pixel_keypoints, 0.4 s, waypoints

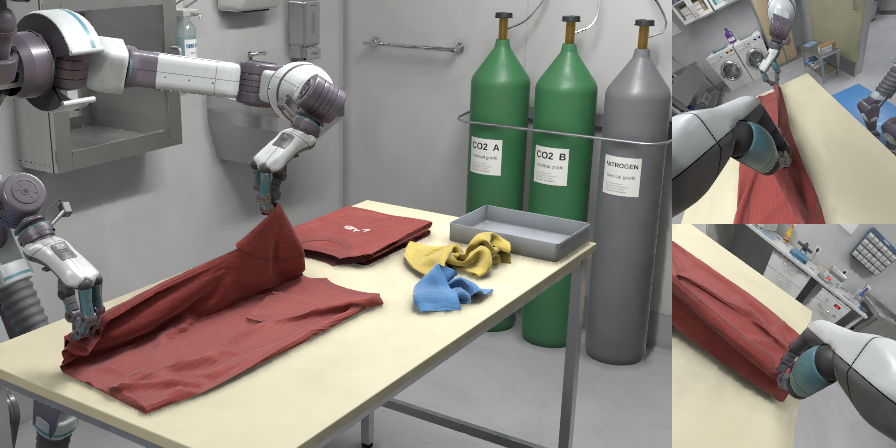R -461 186 1726, 0 96 29, 81 17 -57, 0, tips 22 54 151, 30 72 154, 5 68 153. L -147 -43 2043, -15 91 40, 57 -25 78, 0, tips 20 -49 153, 26 -61 154, 5 -62 155. Base. Camera 764, 0 -96 -29

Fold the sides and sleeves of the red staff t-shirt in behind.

R242559498244651498251655498t502517492i499483493m501494497 L444393495441470496434474494t505473489i503517493m502511495
